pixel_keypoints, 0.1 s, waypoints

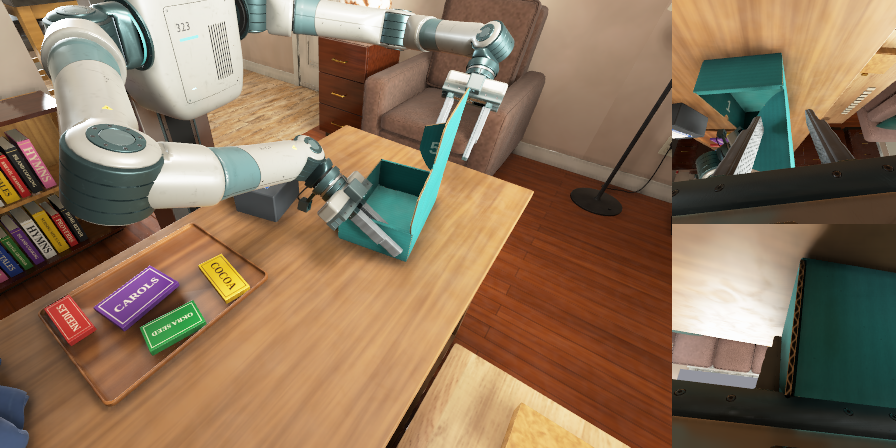R 122 46 702, 73 68 10, 45 -58 68, 9. L 256 -169 777, -38 93 -1, 89 36 -27, 64. Base. Camera 522, 2 -75 -66

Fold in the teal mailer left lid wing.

R515479511557541509560532501 L634310516632390516596373516 B500500500
